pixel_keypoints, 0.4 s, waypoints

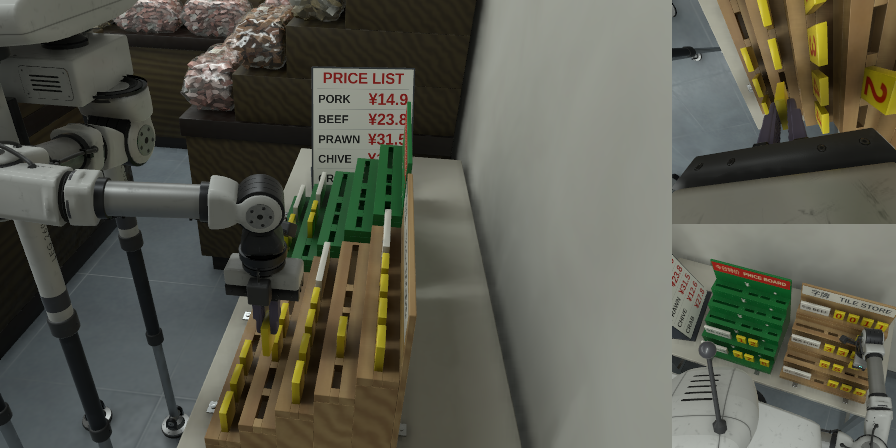R -109 161 825, -2 85 53, 99 8 -8, 11. Base. Camera 783, 3 -84 -54

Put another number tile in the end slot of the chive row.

R449474660445556648456558649
